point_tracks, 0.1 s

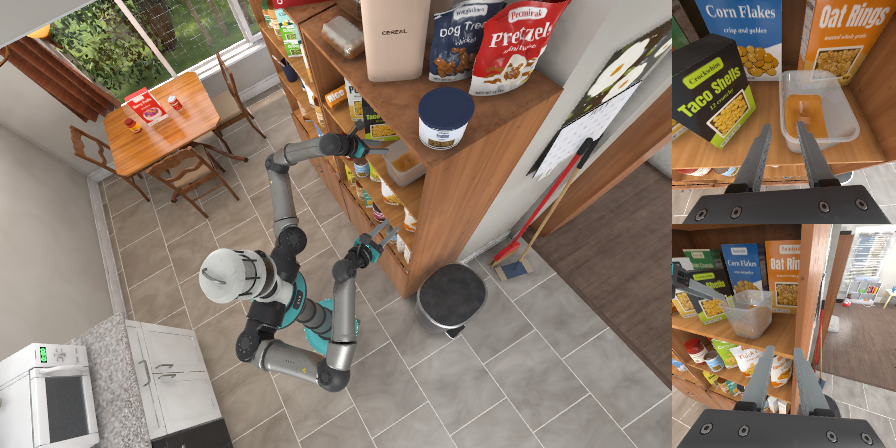R 172 8 967, 65 -55 52, 74 60 -30, 28. L 162 -275 1091, 79 -12 60, 49 70 -51, 36. Camera 2493, -16 -41 -90
0: (366.7, 247.7, 0.904)
1: (383.4, 220.8, 0.974)
2: (395.5, 230.1, 0.960)
10: (355.1, 144.9, 1.019)
11: (384.9, 150.7, 1.076)
12: (376.0, 141.6, 1.105)

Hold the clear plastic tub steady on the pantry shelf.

0: (366.7, 247.7, 0.905)
1: (383.4, 220.8, 0.974)
2: (395.5, 230.0, 0.960)
10: (343.0, 149.6, 1.010)
11: (374.6, 155.1, 1.064)
12: (364.9, 144.8, 1.096)
